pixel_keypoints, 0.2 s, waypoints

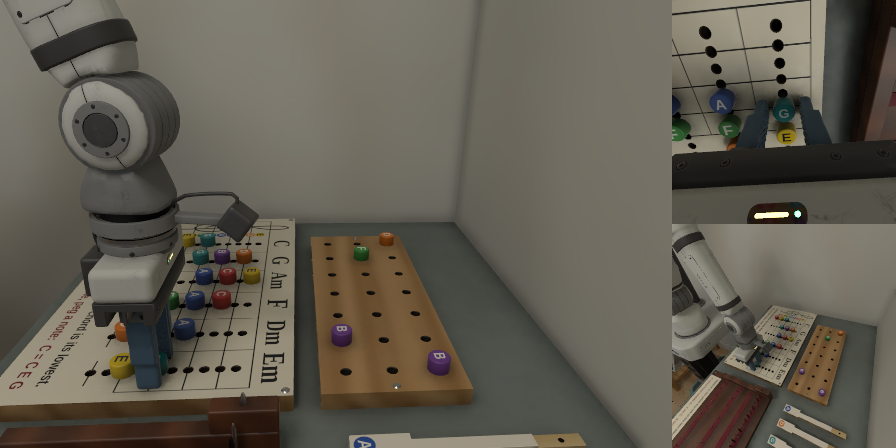R -170 128 462, -2 93 37, 7 37 -93, 34. Camera 305, 2 -93 -37

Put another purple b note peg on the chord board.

R304500486327654488311706486
